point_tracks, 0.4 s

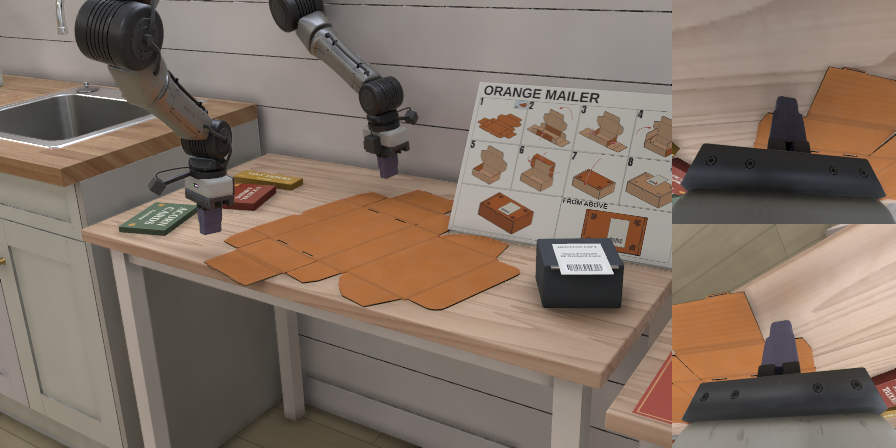R -241 5 1576, -1 95 32, -62 -25 75, 0. L 118 -119 1834, 12 90 41, 62 25 -74, 0. Base. Camera 1395, -6 -93 -36
0: (206.9, 164.8, 1.538)
1: (212.1, 226.9, 1.568)
2: (206.9, 224.2, 1.583)
10: (382.5, 118.5, 1.784)
11: (390.9, 170.8, 1.826)
12: (384.9, 168.9, 1.841)
base: (0.000, 0.000, 0.000)

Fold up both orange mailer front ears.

0: (209.5, 173.5, 1.547)
1: (214.6, 235.0, 1.578)
2: (209.4, 232.3, 1.593)
10: (381.6, 126.9, 1.790)
11: (390.0, 178.8, 1.832)
12: (384.1, 176.8, 1.847)
